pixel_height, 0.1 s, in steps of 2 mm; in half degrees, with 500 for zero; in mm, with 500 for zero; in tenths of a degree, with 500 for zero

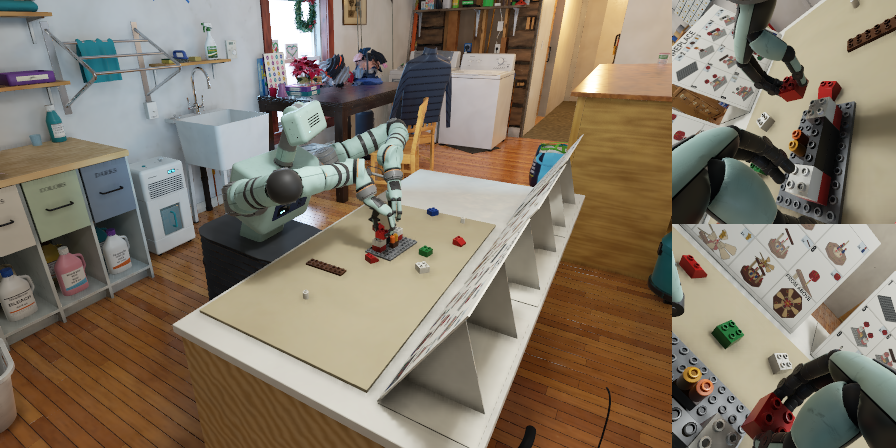R 131 564 1176, 0 100 0, 76 0 -65, 25, tips 13 19 104, 20 58 105, 5 57 105. L 178 569 1312, 0 100 -1, -18 1 98, 41, tips 12 -13 104, 20 -66 105, 6 -66 105. Base. Camera 1459, -1 41 91, 100 2 0

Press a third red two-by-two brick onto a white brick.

R379228445501497501485t503531487i498484495m500483493 L391214443500530500500t500500500i500500500m500500500 B500500500
